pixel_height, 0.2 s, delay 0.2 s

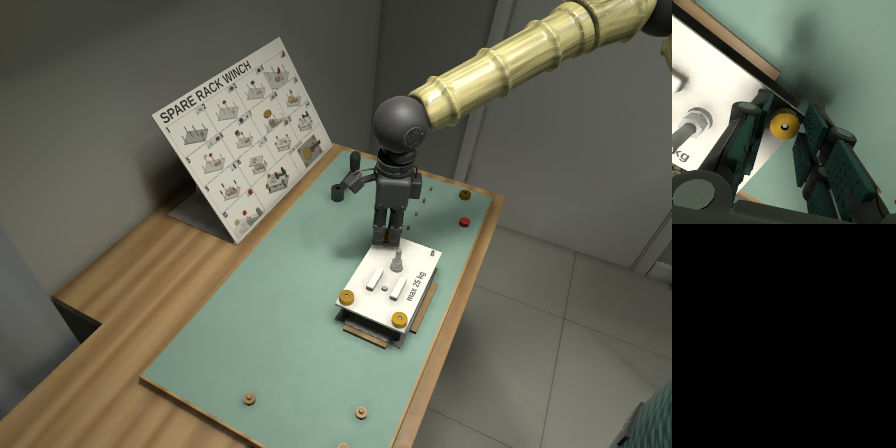R 109 611 629, 0 100 0, 9 0 100, 30. Camera 701, 1 69 72, 100 -2 0

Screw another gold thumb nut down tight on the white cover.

R385229090500405500500
